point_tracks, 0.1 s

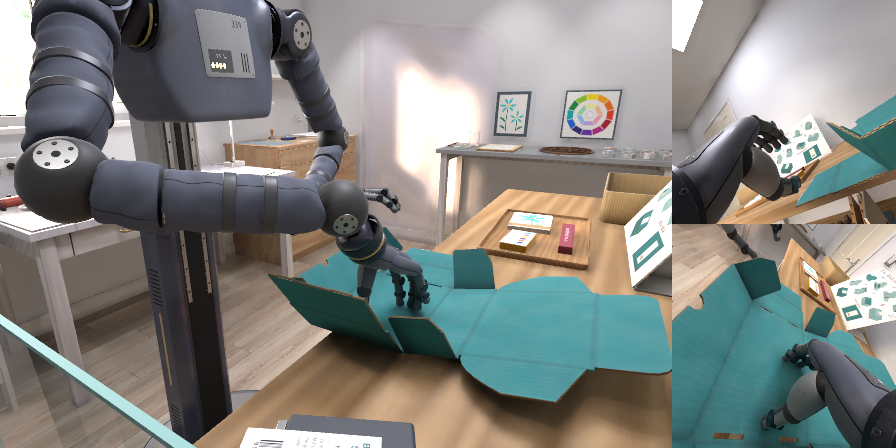R 78 139 665, 3 95 30, 73 -23 64, 89, tips 15 -6 124, 21 95 126, 3 102 125, -13 99 122, -28 99 105. L 113 -7 923, 85 47 -21, -36 83 42, 52, tips 16 -13 124, 21 -80 125, 4 -80 126, -12 -81 122, -28 -83 109. Base. Camera 1195, -2 -96 -29
0: (383.7, 239.1, 0.628)
1: (359.7, 322.3, 0.629)
2: (404.4, 297.8, 0.700)
3: (0.015, -0.006, 0.124)
4: (0.021, 0.095, 0.126)
5: (0.003, 0.102, 0.125)
6: (-0.013, 0.099, 0.122)
7: (-0.028, 0.099, 0.105)
10: (339.5, 195.1, 0.948)
11: (379.1, 233.2, 0.938)
12: (392.4, 206.1, 0.907)
13: (0.016, -0.013, 0.124)
14: (0.021, -0.080, 0.125)
15: (0.004, -0.080, 0.126)
16: (-0.012, -0.081, 0.122)
17: (-0.028, -0.083, 0.109)
base: (0.000, 0.000, 0.000)

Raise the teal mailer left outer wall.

0: (382.7, 247.6, 0.632)
1: (360.8, 328.3, 0.637)
2: (399.5, 307.1, 0.698)
3: (0.015, 0.004, 0.125)
4: (0.021, 0.094, 0.126)
5: (0.004, 0.097, 0.126)
7: (-0.027, 0.099, 0.105)
10: (345.0, 215.1, 0.966)
11: (388.3, 247.5, 0.956)
12: (398.4, 219.8, 0.929)
13: (0.016, -0.014, 0.124)
14: (0.021, -0.081, 0.125)
15: (0.004, -0.080, 0.125)
16: (-0.012, -0.082, 0.122)
